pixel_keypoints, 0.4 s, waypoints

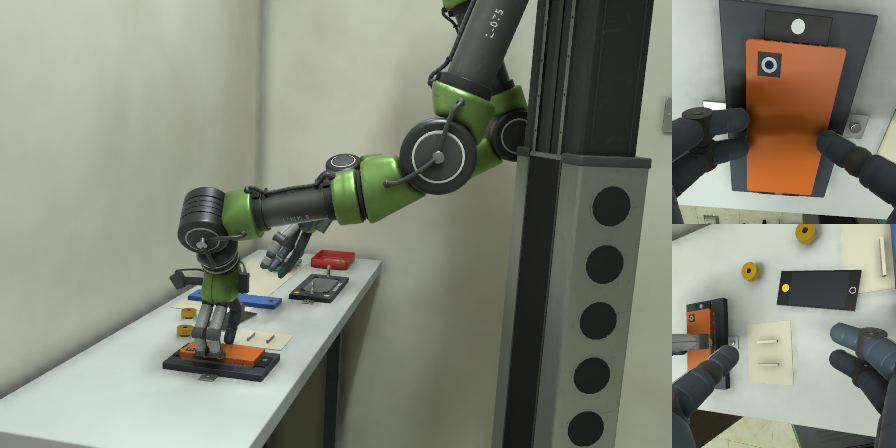R -118 77 1242, -56 82 -7, 15 19 97, 71, tips 0 -44 144, 12 43 145, -12 43 145. L -184 205 1062, -4 99 15, 21 -14 97, 46, tips 0 31 128, 12 -32 131, -12 -32 131. Base. Camera 410, 5 -98 -17

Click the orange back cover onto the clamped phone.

R472481500432555502442564498t500500500i500500500m500500500 L387580500394677503377700496t500504504i500497504m500497504 B500500500
